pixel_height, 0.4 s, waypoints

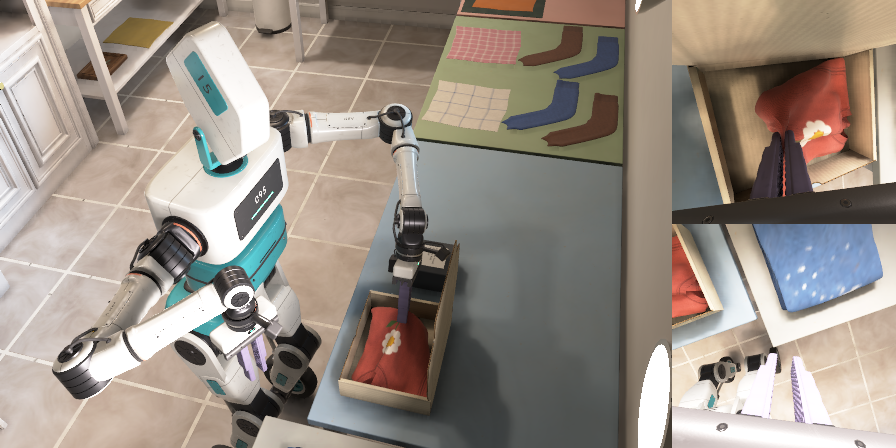R -247 1175 802, 0 100 0, -71 0 -70, 20. L 75 1357 1065, -11 93 -36, -28 -38 -88, 4. Base. Camera 1452, -5 69 72, 100 7 0

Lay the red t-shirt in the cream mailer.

R254368277 L403316076500500500496 B500500500
